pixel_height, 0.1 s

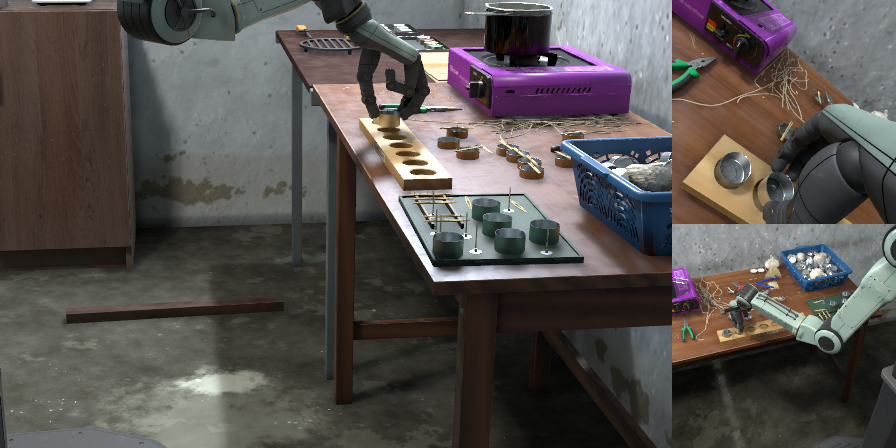R 100 425 1937, 0 100 0, 99 0 14, 32, tips 19 29 149, 31 79 150, 8 81 150, -13 49 74. Camera 480, 0 31 95, 100 -1 0

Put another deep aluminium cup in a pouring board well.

R389109053500500500485t501505499i500497500m500499500r500500500
